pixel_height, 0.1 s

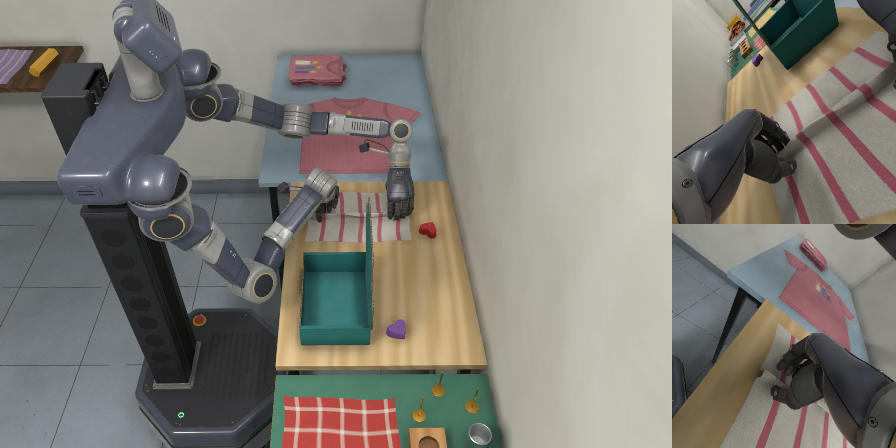R -60 1163 1225, 0 100 0, 3 0 100, 24, tips 15 24 125, 21 63 126, 4 62 125, -12 60 122, -28 64 109. L 152 1163 1224, 0 100 -1, 3 1 100, 18, tips 15 -27 125, 21 -61 126, 4 -60 125, -12 -60 122, -28 -64 109. Base. Camera 1178, -1 70 71, 100 1 0

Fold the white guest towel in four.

R319213011499500500489t500507500i500494500m500495500r500495500l500494500 L391211013500500500489t500494500i500508499m500505500r500505500l500506500 B500500500
